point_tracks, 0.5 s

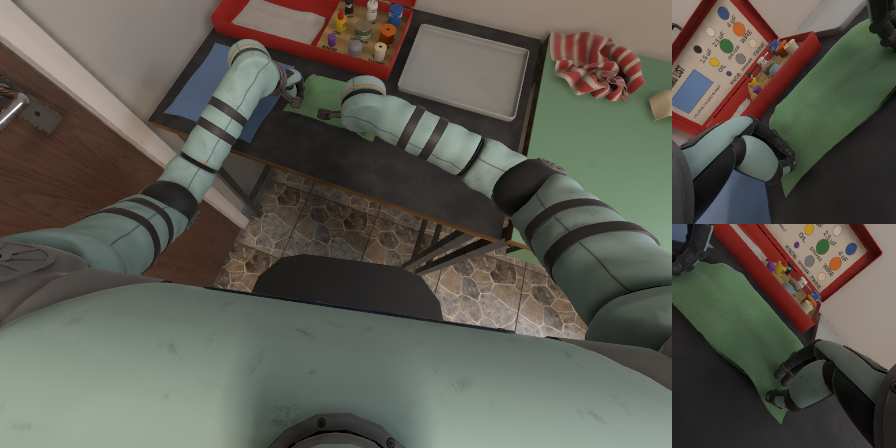R 73 -240 633, 2 29 96, 36 -90 27, 15, tips 13 24 105, 18 53 105, 3 52 105. L -100 -308 659, 2 29 96, -35 90 -27, 0, tips 14 -37 101, 17 -46 103, 4 -50 104. Base. Head 8 66. Camera 548, -2 -30 -95
0: (370.2, 86.0, 0.518)
1: (362.3, 130.8, 0.629)
2: (367.0, 119.3, 0.638)
3: (0.013, 0.024, 0.105)
4: (0.018, 0.053, 0.105)
5: (0.003, 0.052, 0.105)
10: (286.4, 59.8, 0.544)
11: (294.3, 105.1, 0.656)
12: (297.4, 99.0, 0.661)
13: (0.014, -0.037, 0.101)
14: (0.017, -0.046, 0.103)
15: (0.004, -0.050, 0.104)
base: (0.000, 0.000, 0.000)
head: (0.140, 1.152)

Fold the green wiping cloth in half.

0: (369.9, 86.1, 0.518)
1: (362.0, 131.1, 0.628)
2: (366.9, 119.3, 0.638)
3: (0.013, 0.025, 0.105)
4: (0.017, 0.054, 0.105)
5: (0.004, 0.053, 0.105)
10: (286.5, 60.0, 0.544)
11: (293.0, 108.0, 0.653)
12: (298.7, 96.8, 0.663)
13: (0.013, -0.025, 0.104)
14: (0.018, -0.056, 0.106)
15: (0.004, -0.055, 0.106)
